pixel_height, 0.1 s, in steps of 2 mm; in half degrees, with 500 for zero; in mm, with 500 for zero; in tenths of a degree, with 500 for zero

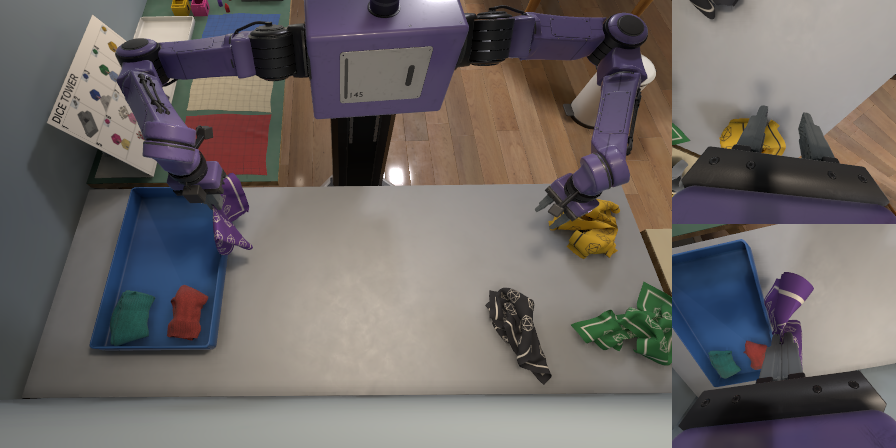R -276 693 374, 5 100 0, 100 -5 1, 4. L 536 825 401, 0 100 0, -45 0 89, 45. Base. Camera 1757, -1 91 42, 100 1 0

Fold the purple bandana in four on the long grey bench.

R194199529500500499502 L548214466
